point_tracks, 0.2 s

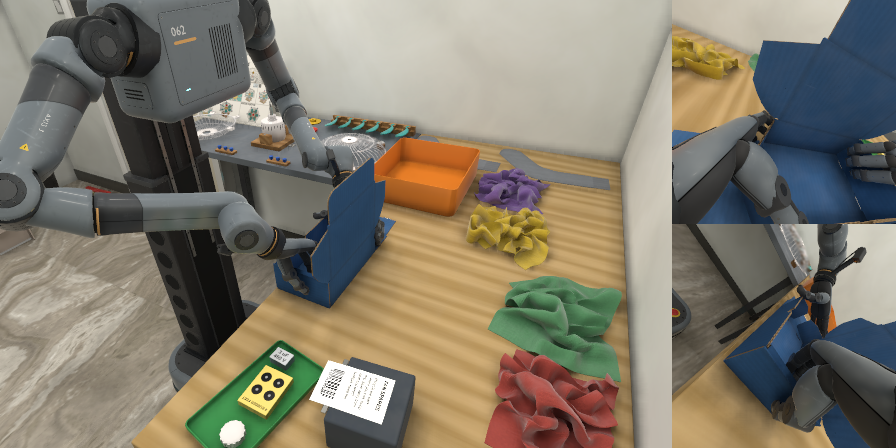R -58 128 891, 38 87 32, 51 -48 71, 22, tips 16 27 122, 25 64 123, 6 68 123, -14 66 121. L 22 19 1028, -40 86 -30, -91 -35 21, 96, tips 17 37 106, 32 -129 106, 6 -132 107, -20 -131 104. Base. Camera 639, -4 -83 -55
0: (285.4, 234.4, 0.853)
1: (302.9, 287.7, 0.876)
2: (313.7, 276.3, 0.906)
3: (0.016, 0.027, 0.122)
4: (0.025, 0.064, 0.123)
5: (0.006, 0.068, 0.123)
6: (-0.014, 0.066, 0.121)
10: (362.1, 190.4, 1.065)
11: (322.9, 222.5, 1.040)
12: (365.4, 238.8, 1.016)
13: (0.017, 0.037, 0.106)
14: (0.032, -0.129, 0.106)
15: (0.006, -0.132, 0.107)
16: (-0.020, -0.131, 0.104)
base: (0.000, 0.000, 0.000)

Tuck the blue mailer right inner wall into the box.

0: (280.5, 238.2, 0.867)
1: (304.5, 288.1, 0.885)
2: (310.6, 281.8, 0.903)
3: (0.019, 0.042, 0.119)
4: (0.025, 0.059, 0.122)
5: (0.006, 0.064, 0.123)
6: (-0.015, 0.065, 0.121)
10: (361.9, 192.2, 1.068)
11: (323.1, 224.6, 1.044)
12: (365.5, 240.5, 1.019)
13: (0.012, 0.035, 0.107)
14: (0.031, -0.128, 0.107)
15: (0.006, -0.131, 0.108)
16: (-0.020, -0.130, 0.104)
